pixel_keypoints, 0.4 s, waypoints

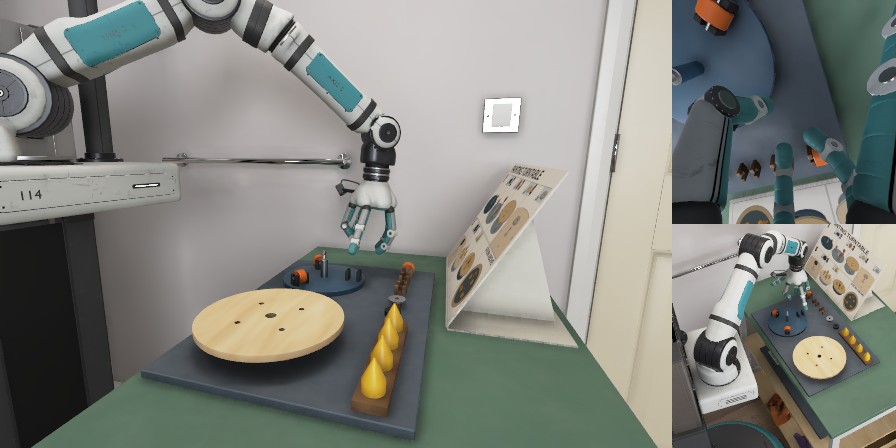R 75 49 831, -9 98 18, 99 10 -5, 41, tips 0 -28 146, 111 -36 131, 16 23 146, -17 23 147, -111 -36 131. Base. Camera 288, 0 -98 -19

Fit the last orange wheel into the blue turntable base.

R571459488557536497580539483t500500500i502499498m500500500r499500500l498499498
